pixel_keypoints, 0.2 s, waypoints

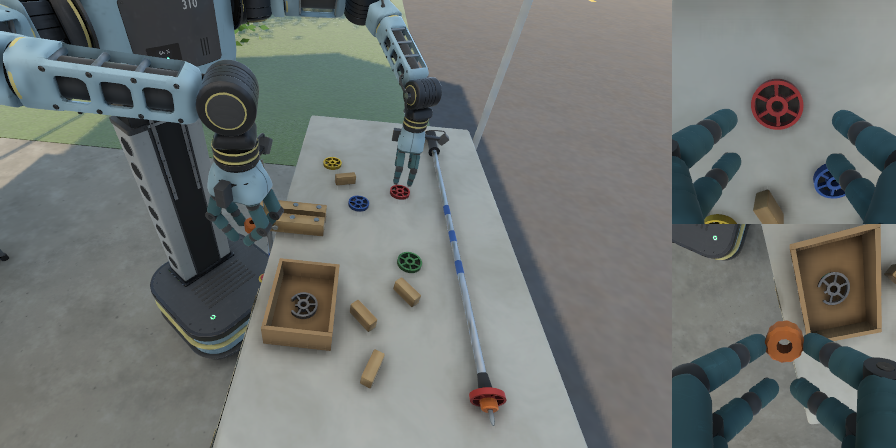R -144 9 568, -9 71 70, 95 27 -15, 22, tips 18 -19 131, 19 20 131, -19 12 129, -19 -12 129. L 187 -144 975, -6 72 69, -17 67 -72, 66, tips 18 42 131, 19 -41 131, -19 -41 131, -19 41 131. Base. Camera 1399, 6 -72 -69

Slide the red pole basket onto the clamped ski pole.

R402416500402503498418510502t500505499i500493498m500500500r500500500 L575371521566442517567414522t500500500i500500500m500500500r500501500 B500500500
